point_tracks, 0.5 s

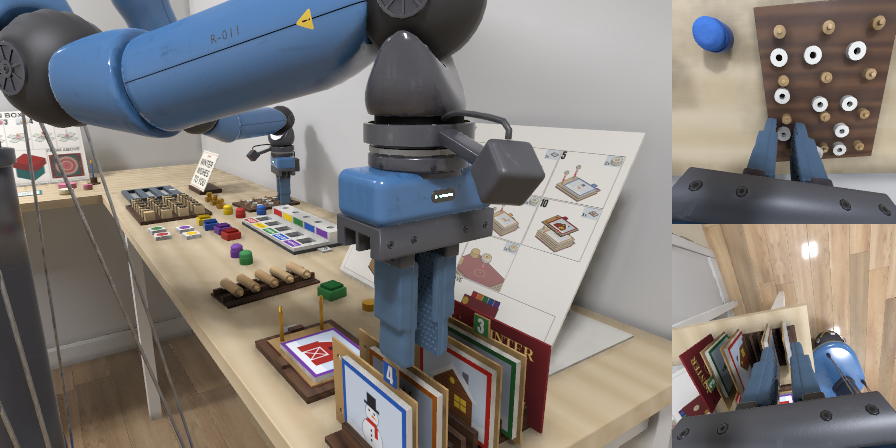R 55 81 351, 2 97 26, -86 15 -49, 19. L -149 -73 1417, 1 97 26, -34 -24 91, 20. Base. Camera 317, -2 -97 -26
0: (416.3, 169.3, 0.320)
1: (433.2, 329.9, 0.360)
2: (390.3, 344.4, 0.341)
10: (281.2, 156.0, 1.385)
11: (281.4, 196.4, 1.435)
12: (284.7, 199.1, 1.399)
base: (0.000, 0.000, 0.000)

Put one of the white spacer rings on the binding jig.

0: (416.4, 169.6, 0.319)
1: (433.3, 330.3, 0.360)
2: (390.4, 344.8, 0.341)
10: (281.0, 155.6, 1.385)
11: (281.5, 196.4, 1.431)
12: (284.1, 198.5, 1.402)
